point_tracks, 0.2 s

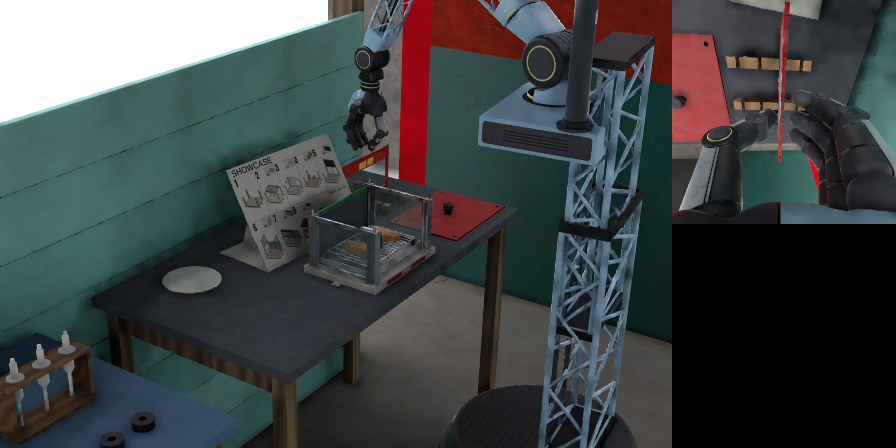R 95 -257 3253, -5 90 44, -82 -29 50, 16, tips 0 -21 176, 30 18 178, 0 18 178, -30 18 178. Base. Camera 1275, 0 -92 -40
0: (367.6, 105.2, 3.200)
1: (369.9, 142.8, 3.244)
2: (360.4, 140.0, 3.262)
3: (0.000, -0.021, 0.176)
4: (0.030, 0.018, 0.178)
5: (0.000, 0.018, 0.178)
6: (-0.030, 0.018, 0.178)
base: (0.000, 0.000, 0.000)

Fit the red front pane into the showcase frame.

0: (367.5, 110.7, 3.207)
1: (369.8, 148.1, 3.250)
2: (360.3, 145.2, 3.268)
